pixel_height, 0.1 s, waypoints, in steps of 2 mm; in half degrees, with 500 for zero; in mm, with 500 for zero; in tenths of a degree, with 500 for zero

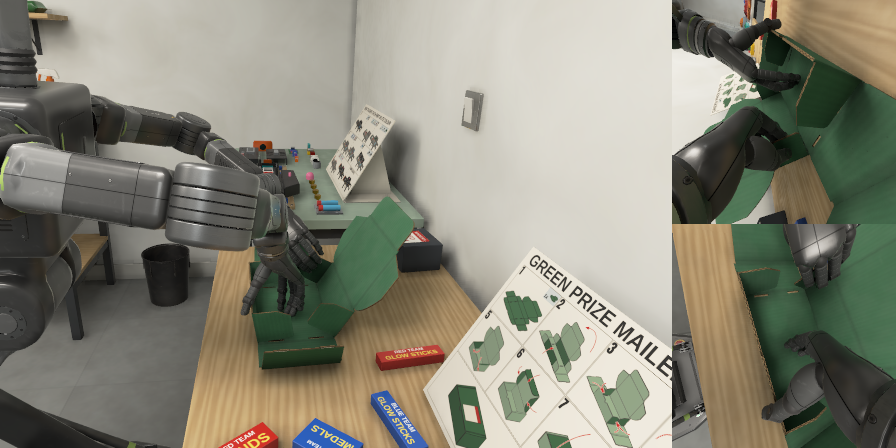R -122 505 846, -29 93 -23, 55 36 75, 96, tips 15 -9 123, 21 106 124, 4 109 125, -12 107 122, -28 104 102. L -44 490 1021, 62 78 4, -13 5 99, 0, tips 13 -42 124, 20 -55 125, 4 -54 125, -13 -54 122, -27 -51 110. Base. Camera 1325, 1 35 94, 100 -4 0

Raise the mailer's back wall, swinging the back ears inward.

R263314404494502505499t499501500i500501500m497510499r500500500l500500501 L301270411503499474500t508473487i499516493m500507496r501504498l500499500 B500499500
